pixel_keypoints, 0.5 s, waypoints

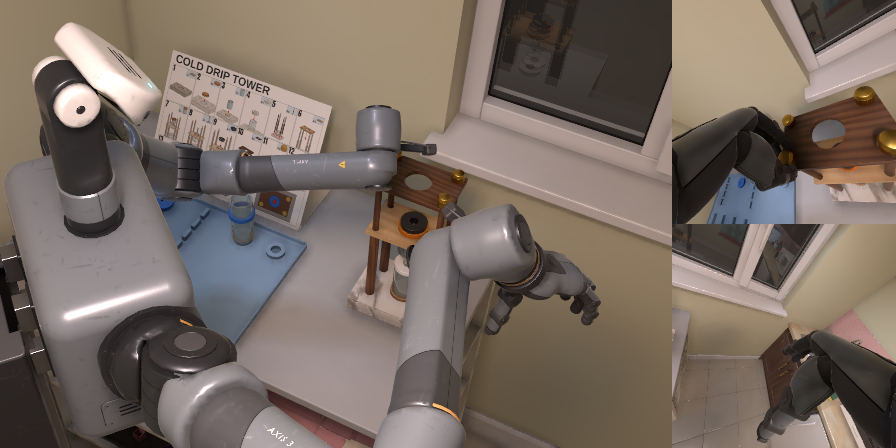R 255 113 1177, -3 69 72, 92 -27 30, 96, tips 17 -13 122, 29 106 123, 6 107 125, -18 107 121. L 84 -94 1693, -3 69 72, -4 72 -69, 21, tips 17 -27 124, 25 -65 124, 6 -64 124, -13 -40 67. Base. Camera 2315, 3 -69 -72

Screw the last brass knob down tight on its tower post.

R713536500 L547348501541428505547417496t501490498i500504499m500505499r500500498 B500500500
